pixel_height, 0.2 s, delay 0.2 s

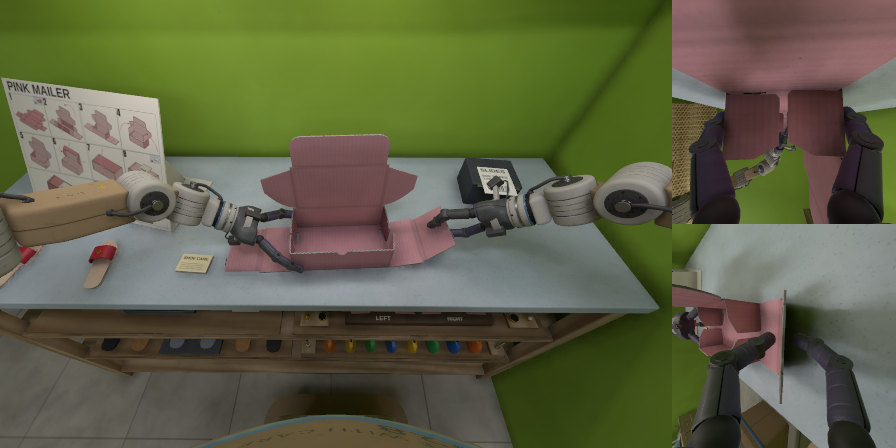R 231 475 383, -66 68 31, 73 69 3, 19, tips 0 -18 146, 0 18 147. L -85 497 364, 84 54 4, -5 0 100, 126, tips 0 72 146, 0 -73 146. Base. Head 0 50. Camera 528, 0 77 64, 100 0 0

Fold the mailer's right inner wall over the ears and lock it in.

R437227054500501499486t500506500i500492500 L298239032500500500498t500499500i500503500 B500500500
